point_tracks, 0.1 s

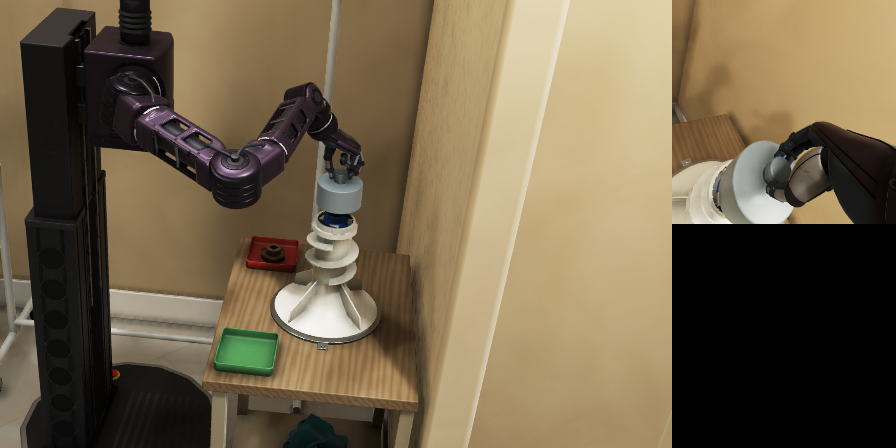R 11 -108 1886, -7 86 50, 95 -10 31, 24, tips 12 21 105, 21 57 105, 5 57 105, -8 34 48, -18 34 44. Base. Camera 1208, 10 -86 -50
0: (344.5, 120.2, 1.825)
1: (330.3, 173.0, 1.879)
2: (349.8, 171.2, 1.892)
3: (0.012, 0.021, 0.105)
4: (0.021, 0.057, 0.105)
5: (0.005, 0.057, 0.105)
6: (-0.008, 0.034, 0.048)
7: (-0.018, 0.034, 0.044)
base: (0.000, 0.000, 0.000)

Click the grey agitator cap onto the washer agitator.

0: (346.1, 118.6, 1.835)
1: (333.9, 170.7, 1.890)
2: (346.7, 169.8, 1.899)
3: (0.014, 0.043, 0.097)
4: (0.019, 0.045, 0.102)
5: (0.005, 0.047, 0.101)
